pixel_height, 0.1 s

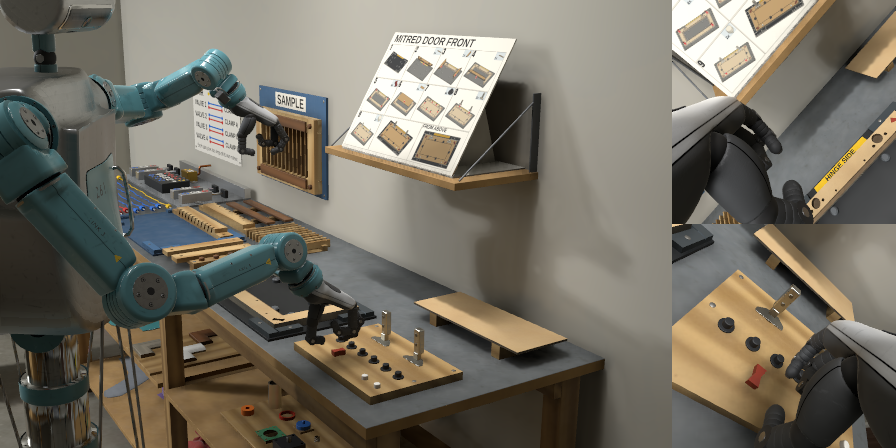R -5 623 1495, 0 100 -1, 93 1 37, 20, tips 16 22 107, 17 71 108, 6 43 75. L -164 340 1891, 0 100 0, -93 0 -37, 21, tips 16 -22 106, 17 -72 108, 7 -44 74. Base. Camera 656, 0 25 97, 100 0 0

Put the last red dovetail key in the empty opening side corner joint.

R338345020501495500501t500500500i500500500m500500500 L262156316500500500501t500500500i500500500m500500500 B500500500
